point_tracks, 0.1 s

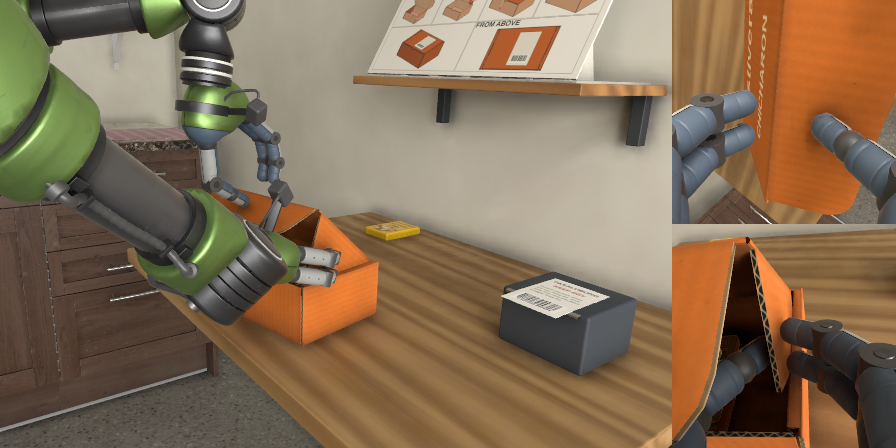R -20 47 713, 56 11 82, 78 24 -57, 2, tips 0 -12 145, 12 6 145, -12 8 145. L -109 -53 748, 33 74 59, -59 65 -48, 34, tips 0 26 145, 12 -25 146, -12 -25 146. Base. Camera 1135, 3 -97 -26
0: (254.6, 253.8, 0.615)
1: (312.3, 257.5, 0.719)
2: (325.9, 262.4, 0.706)
3: (0.000, -0.012, 0.145)
4: (0.012, 0.006, 0.145)
5: (-0.012, 0.008, 0.145)
10: (211.3, 105.7, 0.678)
11: (239.0, 196.1, 0.735)
12: (265.9, 171.2, 0.761)
13: (0.000, 0.026, 0.145)
14: (0.012, -0.025, 0.146)
15: (-0.012, -0.025, 0.146)
base: (0.000, 0.000, 0.000)

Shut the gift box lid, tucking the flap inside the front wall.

0: (254.9, 253.8, 0.615)
1: (310.3, 256.7, 0.722)
2: (328.4, 263.2, 0.705)
3: (0.000, -0.016, 0.145)
4: (0.012, 0.010, 0.145)
5: (-0.012, 0.013, 0.145)
10: (211.4, 106.1, 0.678)
11: (239.0, 196.5, 0.736)
12: (266.2, 171.3, 0.762)
13: (0.000, 0.027, 0.145)
14: (0.012, -0.026, 0.146)
15: (-0.012, -0.026, 0.147)
